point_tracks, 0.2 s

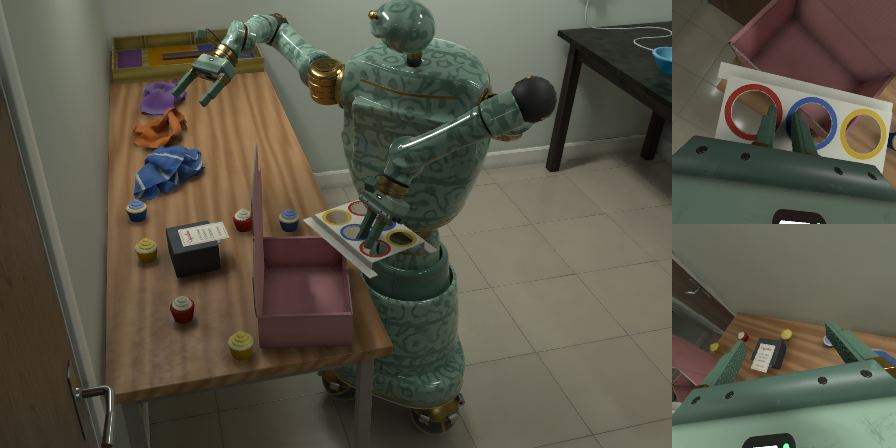R -365 -320 1776, -57 77 -27, -71 -30 64, 110. L 66 37 1594, -43 87 24, -56 -46 69, 20. Base. Camera 1083, 1 -83 -56
0: (219.0, 61.6, 1.809)
1: (204.8, 100.4, 1.735)
2: (174.9, 91.0, 1.818)
10: (387.9, 192.2, 1.565)
11: (359.0, 234.9, 1.608)
12: (369.6, 243.6, 1.580)
base: (0.000, 0.000, 0.000)

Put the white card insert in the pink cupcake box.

0: (219.0, 61.5, 1.809)
1: (204.8, 100.3, 1.735)
2: (174.9, 90.9, 1.818)
10: (383.5, 193.0, 1.559)
11: (353.6, 235.3, 1.601)
12: (363.3, 243.9, 1.573)
